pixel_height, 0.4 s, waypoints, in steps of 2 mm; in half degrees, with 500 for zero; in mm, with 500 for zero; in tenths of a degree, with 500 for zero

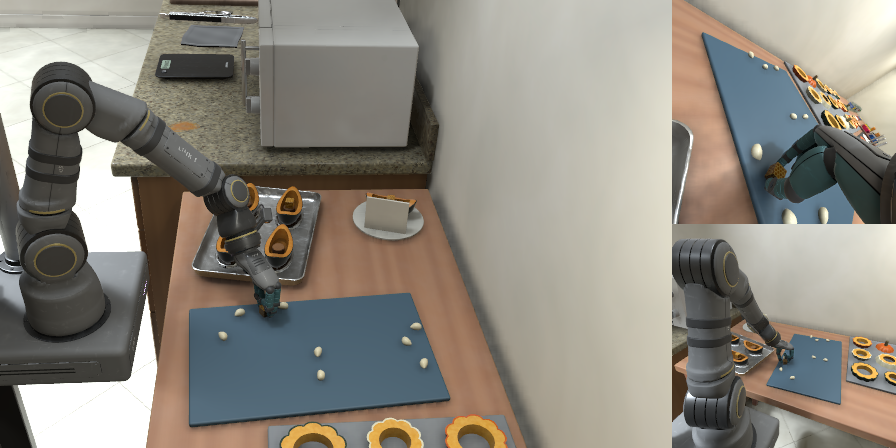R -85 861 951, 0 100 0, 60 0 -80, 8, tips 13 24 105, 13 54 106, 5 36 62. Base. Camera 1746, 3 58 82, 100 -5 0

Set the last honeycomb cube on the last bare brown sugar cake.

R265307442500500500492t500505499i500492498m500500498 B500500500
